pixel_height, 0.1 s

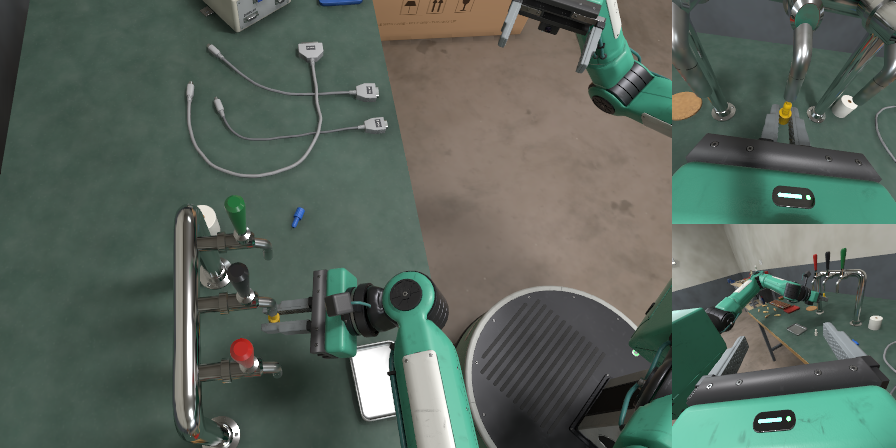R 349 569 563, -40 9 -91, -91 4 40, 110. L -45 717 183, -88 47 2, 2 0 100, 14. Camera 875, 6 91 42, 100 -6 0

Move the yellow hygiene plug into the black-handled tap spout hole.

R543049306500500500500 L271318162501500500486
